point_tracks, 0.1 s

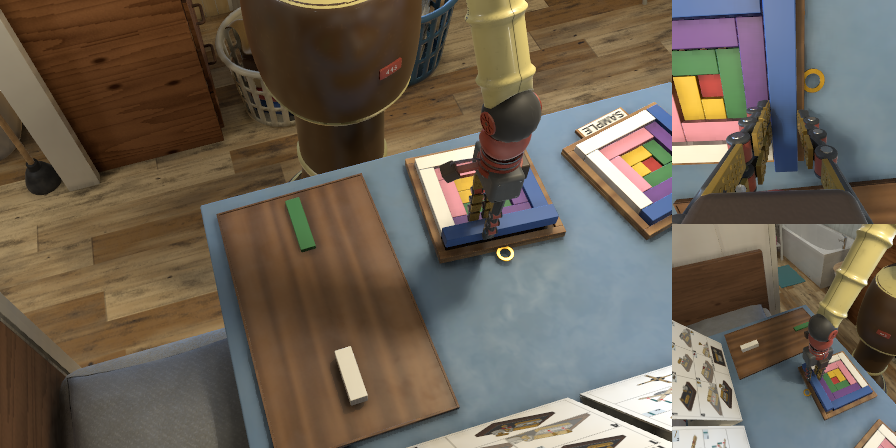R 264 -5 1150, 6 55 84, 21 81 -55, 29. Camera 1046, -6 -55 -84
0: (493.8, 179.2, 1.050)
1: (479.5, 209.1, 1.164)
2: (488.7, 231.2, 1.137)

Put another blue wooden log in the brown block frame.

0: (493.9, 179.6, 1.057)
1: (479.7, 211.4, 1.168)
2: (487.3, 229.7, 1.146)
